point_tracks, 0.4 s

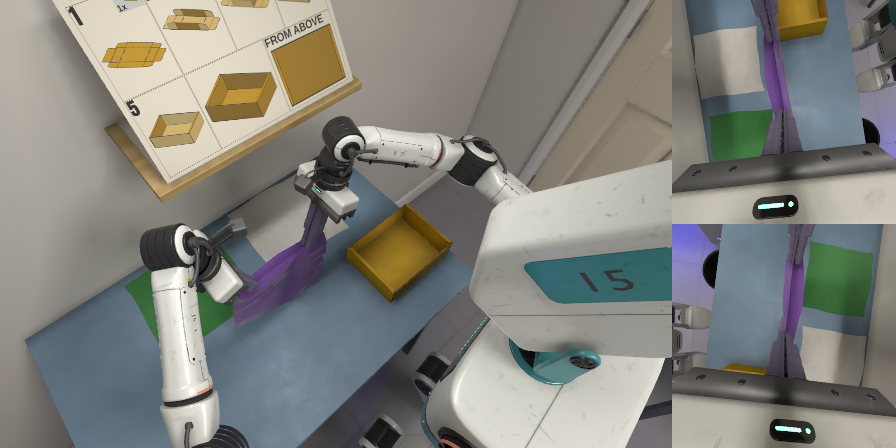R -57 35 864, -27 70 66, -65 -64 41, 2. L -174 118 804, 23 33 92, 65 65 -40, 2. Base. Camera 969, 2 -54 -84
0: (322.2, 197.9, 0.785)
1: (311.3, 242.8, 0.860)
2: (305.0, 236.2, 0.868)
10: (217.4, 268.7, 0.694)
11: (250.6, 286.1, 0.800)
12: (244.4, 278.3, 0.808)
base: (0.000, 0.000, 0.000)

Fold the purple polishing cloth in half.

0: (327.7, 209.8, 0.797)
1: (316.4, 252.9, 0.872)
2: (310.4, 246.5, 0.881)
10: (225.0, 281.0, 0.708)
11: (256.5, 296.1, 0.813)
12: (250.8, 289.0, 0.821)
